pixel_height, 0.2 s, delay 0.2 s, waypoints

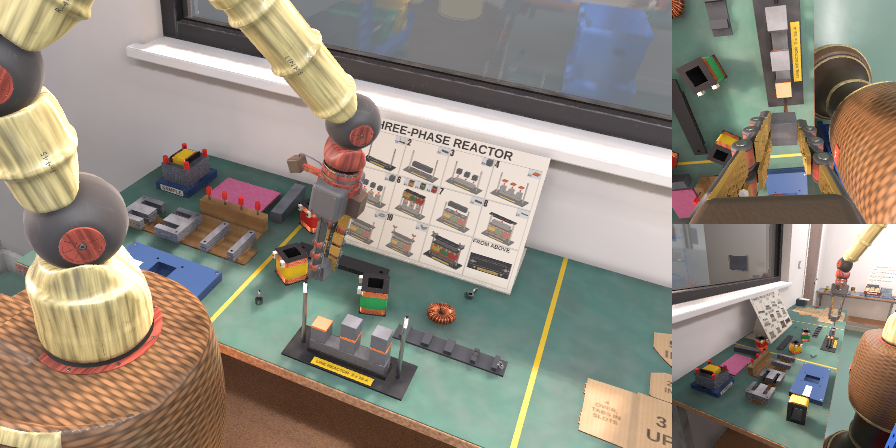R 12 672 881, -13 99 7, -47 0 -88, 29. Base. Camera 878, 3 56 83, 100 -6 0

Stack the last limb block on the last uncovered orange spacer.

R326287154499504499471 B500500500
